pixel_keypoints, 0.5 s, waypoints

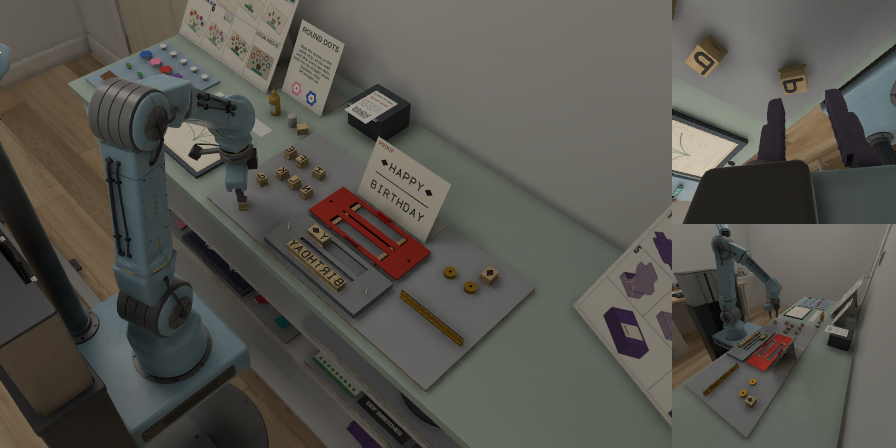R -211 -88 1453, 1 66 75, 6 75 -66, 34. Camera 1087, 0 -67 -74

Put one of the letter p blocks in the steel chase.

R398382504405429504405455504
